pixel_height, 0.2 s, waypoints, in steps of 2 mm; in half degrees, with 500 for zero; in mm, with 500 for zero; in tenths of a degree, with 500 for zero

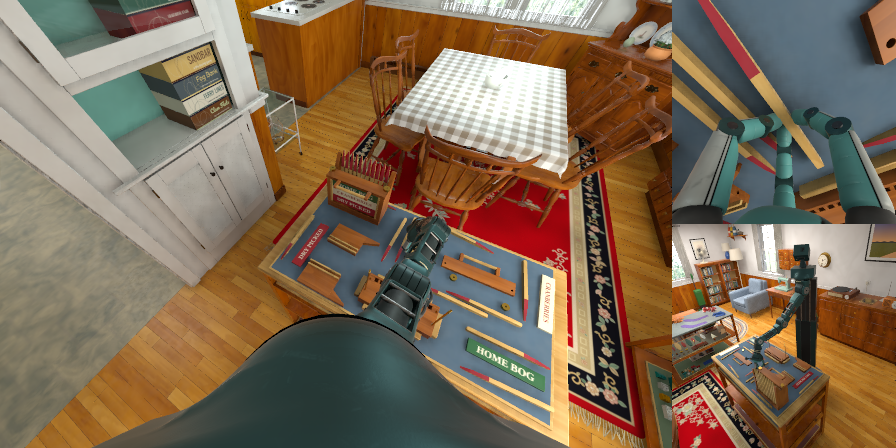R 295 794 460, 0 100 0, -9 0 -100, 10, tips 0 -11 150, 16 9 153, -8 5 151. Base. Camera 1687, 0 81 59, 100 0 0

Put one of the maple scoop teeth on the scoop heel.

R412246456500500500490t500503499i486493494m508495495 B500500500
